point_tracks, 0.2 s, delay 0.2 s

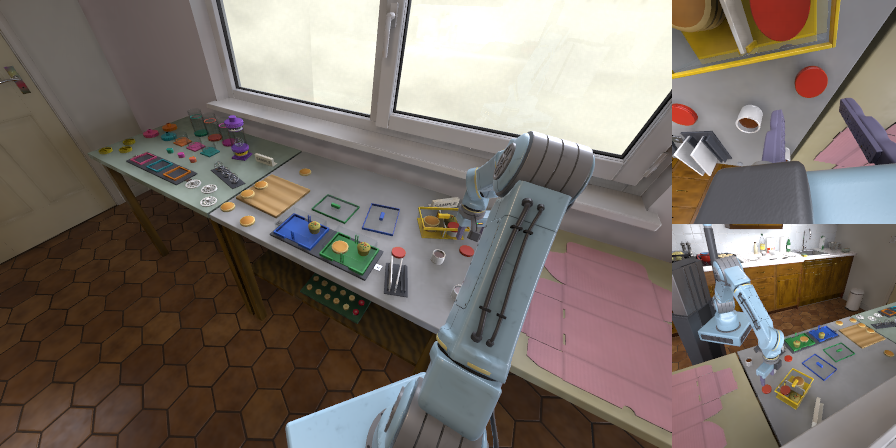R 386 36 840, 1 74 67, 100 1 -2, 56. Base. Head -18 42. Camera 1462, 0 -74 -67
0: (473.1, 203.8, 0.760)
1: (447.8, 234.4, 0.841)
2: (472.5, 234.7, 0.839)
base: (0.000, 0.000, 0.000)
head: (-0.313, 0.732)

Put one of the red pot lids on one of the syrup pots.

0: (474.8, 212.1, 0.778)
1: (449.7, 241.2, 0.859)
2: (473.9, 241.8, 0.857)
